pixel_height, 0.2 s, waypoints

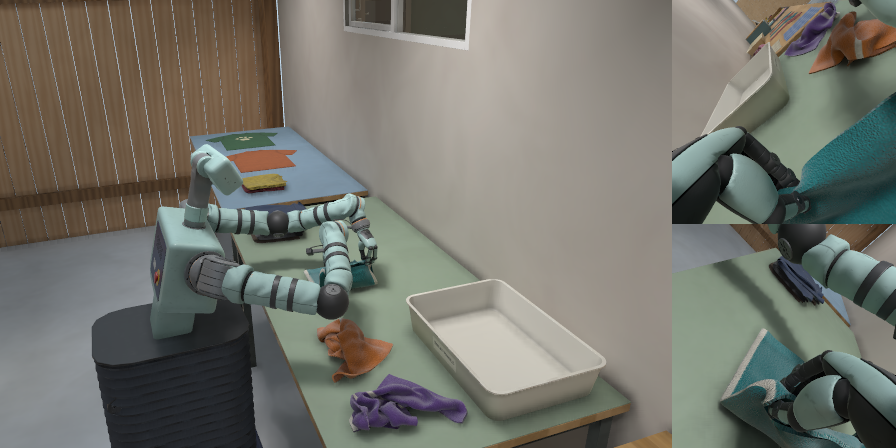R -44 849 1627, 2 100 -1, -12 2 99, 2, tips 14 40 103, 18 55 105, 3 55 105. L 88 849 1684, 0 100 -5, -60 4 80, 0, tips 15 -22 104, 17 -35 103, 4 -33 103. Base. Camera 939, -1 38 92, 100 3 0

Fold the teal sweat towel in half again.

R326265102496500499498t503525485i499481493m501491497 L365257102496500499500t502471488i498516490m501505496 B500500500
